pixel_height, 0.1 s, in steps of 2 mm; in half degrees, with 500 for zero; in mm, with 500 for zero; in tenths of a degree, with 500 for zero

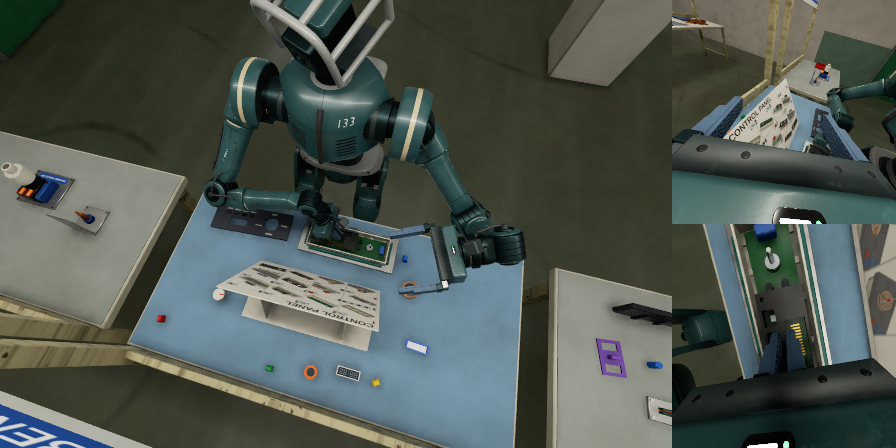R -17 988 384, 36 92 -12, -27 -2 -96, 9. L 118 635 185, -97 23 -8, -7 3 100, 110. Base. Camera 1873, -2 92 39, 100 2 0

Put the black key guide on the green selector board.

R337234440500500500491 L399261619 B500500500
